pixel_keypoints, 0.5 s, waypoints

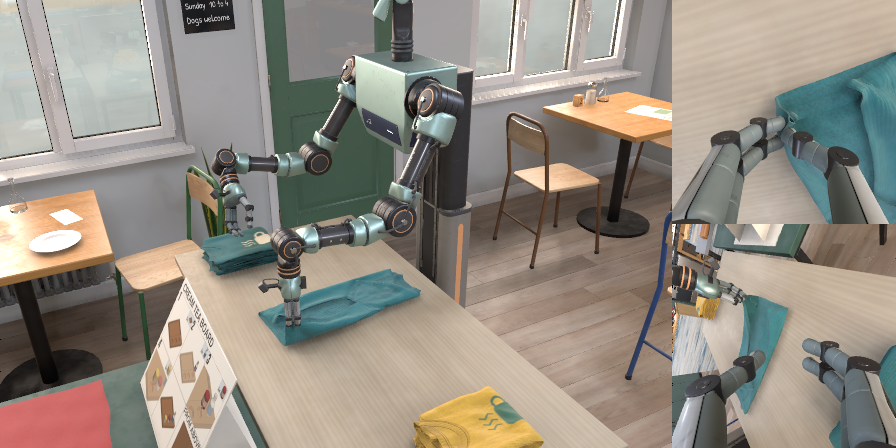R -287 12 1935, 32 90 -30, -66 44 61, 40, tips 0 -29 146, 12 28 147, -12 28 147. L -116 261 1680, 4 90 43, -11 -43 90, 0, tips 0 4 142, 12 -7 145, -12 -6 145. Base. Camera 1035, -4 -90 -43

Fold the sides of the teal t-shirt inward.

R397454500414497498401512501t500500500i500500500m500500500 L445583520447636520449641520t500485492i500514494m500513494
